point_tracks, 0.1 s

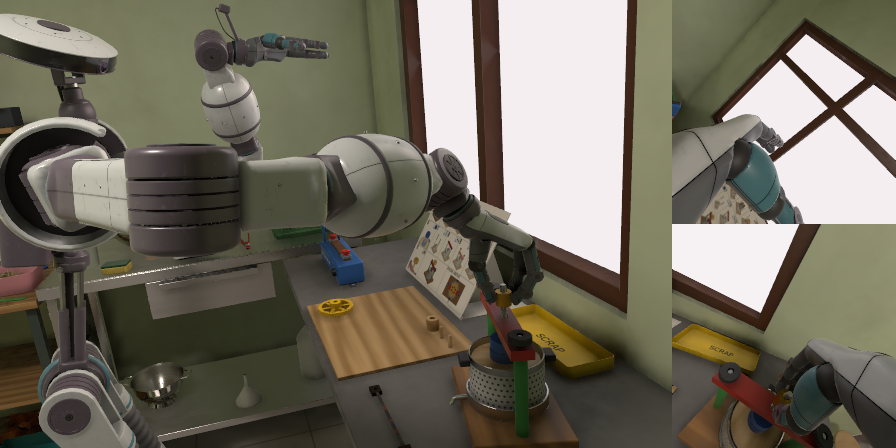R 297 122 950, 10 95 29, 99 -10 -2, 18, tips 21 38 153, 34 76 155, 9 77 154. L -64 -449 1359, 93 16 -33, -36 25 -90, 119, tips 21 14 152, 30 -130 154, 6 -130 154. Base. Camera 631, -11 -96 -26
0: (500.8, 227.4, 0.916)
1: (490.9, 292.5, 0.951)
2: (512.5, 290.3, 0.950)
3: (0.021, 0.038, 0.153)
4: (0.034, 0.076, 0.155)
5: (0.009, 0.077, 0.154)
10: (268.2, 44.5, 1.399)
11: (298.6, 45.6, 1.297)
12: (320.5, 47.9, 1.422)
13: (0.021, 0.014, 0.152)
14: (0.030, -0.130, 0.154)
15: (0.006, -0.130, 0.154)
base: (0.000, 0.000, 0.000)

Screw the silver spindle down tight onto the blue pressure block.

0: (500.0, 226.6, 0.918)
1: (494.5, 290.4, 0.955)
2: (508.5, 291.1, 0.946)
3: (0.023, 0.054, 0.149)
4: (0.032, 0.067, 0.152)
5: (0.009, 0.070, 0.152)
10: (268.1, 44.5, 1.399)
11: (298.4, 45.6, 1.297)
12: (320.4, 47.9, 1.422)
13: (0.021, 0.013, 0.152)
